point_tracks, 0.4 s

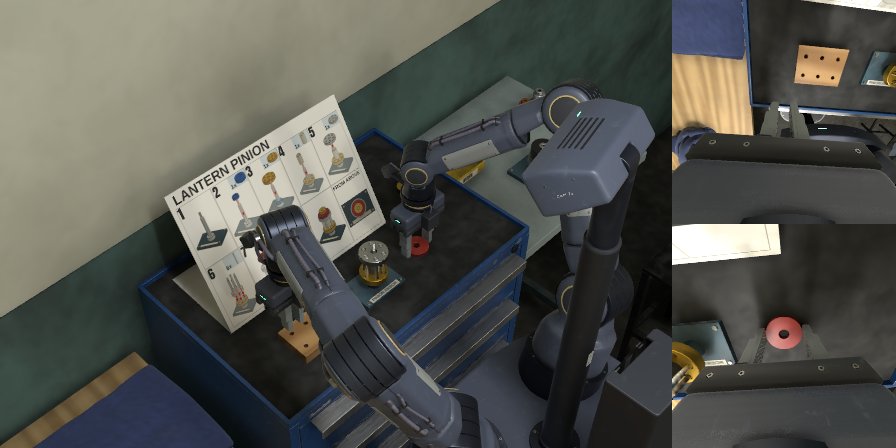R 166 40 2025, 4 70 72, 72 -51 46, 51. L -75 165 1710, 3 69 72, 72 -51 46, 15. Base. Camera 1504, -3 -69 -72
0: (416.8, 201.0, 1.939)
1: (403.5, 251.5, 2.009)
2: (427.2, 233.5, 2.042)
10: (287.1, 272.3, 1.623)
11: (299.2, 312.2, 1.718)
12: (284.3, 323.3, 1.702)
base: (0.000, 0.000, 0.000)

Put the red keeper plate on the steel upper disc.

0: (417.2, 197.7, 1.932)
1: (405.6, 247.3, 2.004)
2: (425.4, 231.5, 2.033)
10: (287.1, 272.3, 1.623)
11: (299.2, 312.2, 1.718)
12: (284.4, 323.3, 1.702)
